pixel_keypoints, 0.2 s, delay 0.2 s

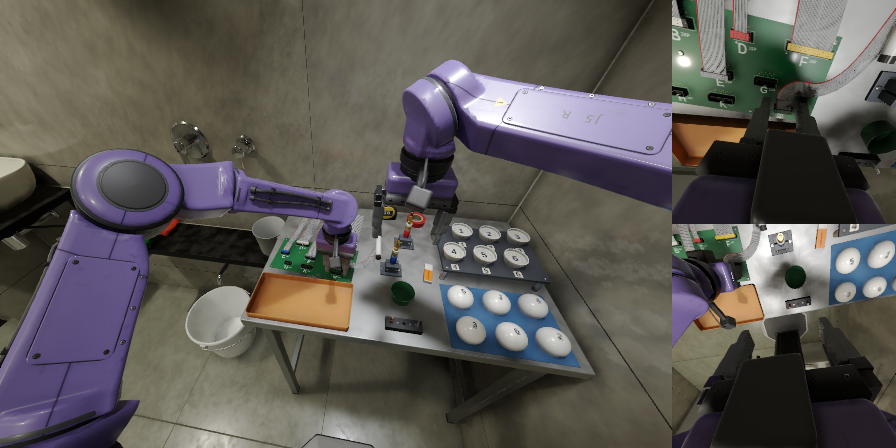R 125 14 426, 0 74 67, 99 10 -11, 94. L 3 120 653, 0 74 67, 97 16 -18, 39. Camera 558, 0 -74 -67

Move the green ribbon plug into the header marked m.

R584422500 L500505463
